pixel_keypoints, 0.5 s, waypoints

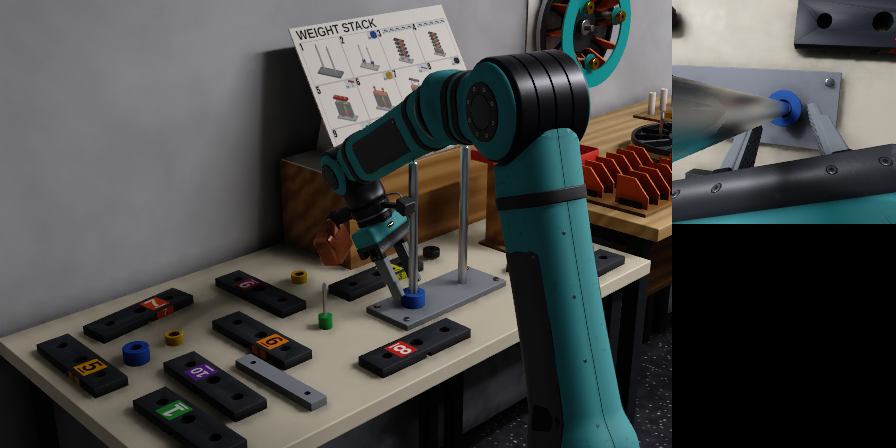R 120 102 1617, 42 90 13, -52 36 -77, 53. Camera 719, -3 -94 -35

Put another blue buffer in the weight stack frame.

R452443467491523478479548471
